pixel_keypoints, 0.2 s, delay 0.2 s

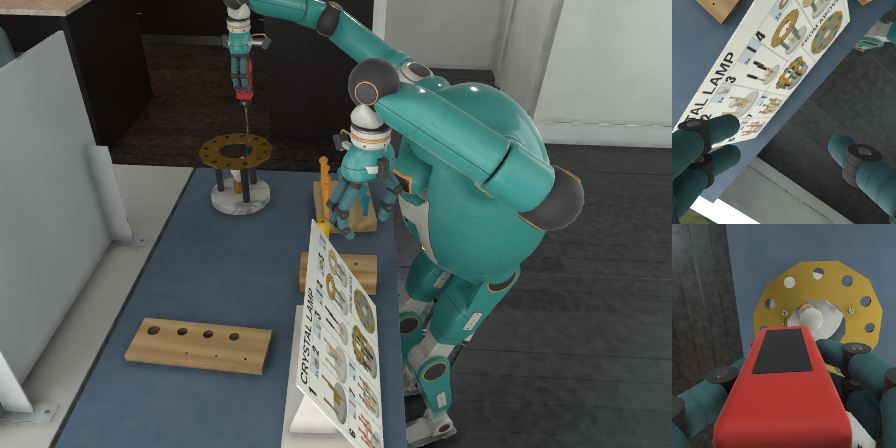R -257 -394 1477, -2 80 61, -5 60 -80, 36, tips 0 -26 145, 12 27 147, -12 27 146. L 48 -6 874, -2 80 60, 83 -32 46, 60, tips 0 39 145, 12 -38 146, -12 -38 146. Base. Camera 933, 2 -80 -60

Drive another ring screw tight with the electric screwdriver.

R404226501410286497407294505t500528488i500477492m500479493 L532400500548482502506506499t500500500i500500500m500500500 B500500500
